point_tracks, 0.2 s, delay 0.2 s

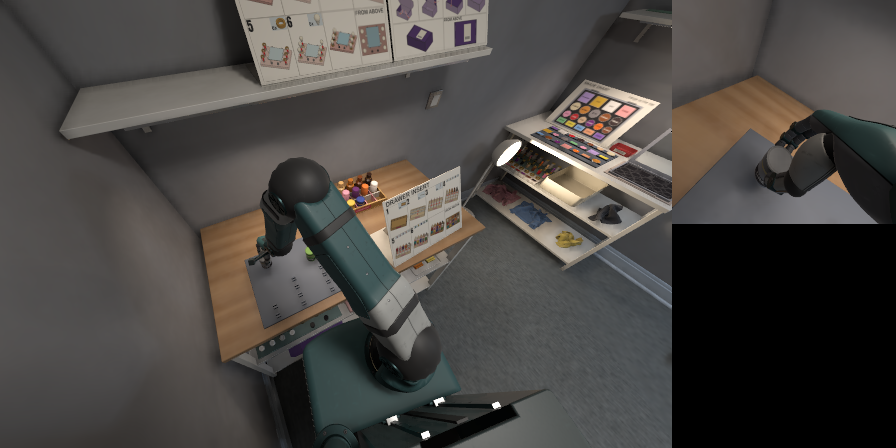R -280 130 876, -21 70 69, -48 -69 55, 36, tips 15 20 124, 24 71 125, 7 71 125. Base. Head -16 51. Camera 859, 0 -62 -78
0: (263.1, 236.0, 0.793)
1: (265.5, 261.8, 0.860)
2: (261.2, 250.8, 0.891)
3: (0.015, 0.020, 0.124)
4: (0.024, 0.071, 0.125)
5: (0.007, 0.071, 0.125)
base: (0.000, 0.000, 0.000)
head: (-0.278, 0.897)

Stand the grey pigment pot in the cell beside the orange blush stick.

0: (286.6, 220.4, 0.816)
1: (285.1, 244.6, 0.889)
2: (283.4, 236.5, 0.913)
3: (0.016, 0.034, 0.122)
4: (0.023, 0.064, 0.124)
5: (0.007, 0.065, 0.123)
